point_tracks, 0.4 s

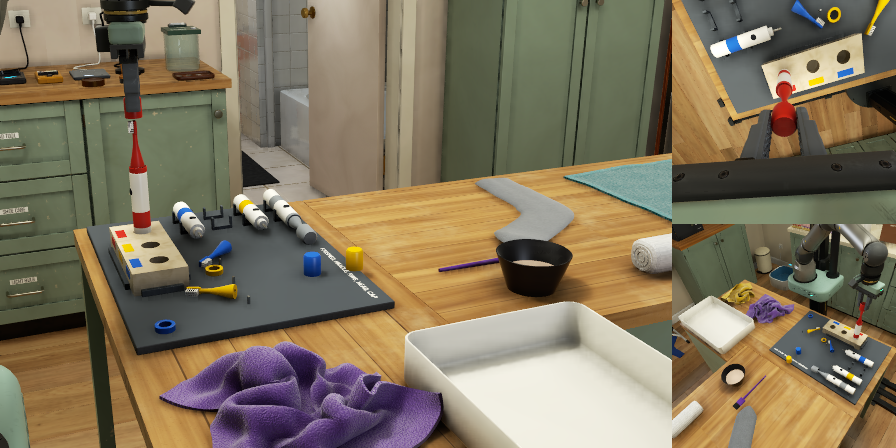R -306 -185 1306, 0 94 34, 18 33 -93, 25. Base. Camera 524, 0 -94 -34
0: (125.4, 19.6, 1.265)
1: (132.8, 97.6, 1.327)
2: (131.8, 103.6, 1.285)
base: (0.000, 0.000, 0.000)

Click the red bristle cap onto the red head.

0: (125.9, 32.9, 1.271)
1: (133.0, 111.7, 1.322)
2: (132.5, 114.6, 1.303)
